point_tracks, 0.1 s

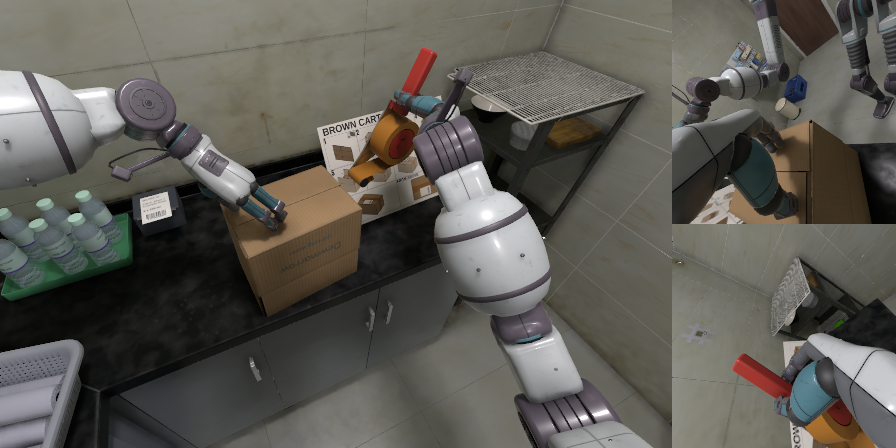R 152 -266 690, -52 -60 61, 78 -5 62, 16, tips 21 40 152, 27 76 155, 6 76 153. L -175 -21 663, 16 47 87, -89 -31 33, 84, tips 18 -11 153, 28 -116 154, 6 -114 155. Base. Head 6 46. Camera 703, 0 -70 -72
0: (447.7, 120.7, 0.617)
1: (401.0, 95.9, 0.679)
2: (411.8, 99.1, 0.701)
3: (0.021, 0.040, 0.152)
4: (0.027, 0.076, 0.155)
5: (0.006, 0.076, 0.153)
10: (222.1, 177.9, 0.559)
11: (229.6, 205.2, 0.680)
12: (270.4, 220.3, 0.646)
13: (0.018, -0.011, 0.153)
14: (0.028, -0.116, 0.154)
15: (0.006, -0.114, 0.155)
base: (0.000, 0.000, 0.000)
head: (0.099, 0.799)

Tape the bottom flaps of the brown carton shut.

0: (448.5, 123.9, 0.627)
1: (404.3, 99.6, 0.692)
2: (410.3, 101.9, 0.706)
3: (0.028, 0.071, 0.141)
4: (0.029, 0.052, 0.145)
5: (0.006, 0.066, 0.149)
10: (223.3, 181.9, 0.567)
11: (234.2, 209.7, 0.685)
12: (266.5, 222.1, 0.657)
13: (0.022, -0.023, 0.153)
14: (0.030, -0.099, 0.154)
15: (0.006, -0.110, 0.155)
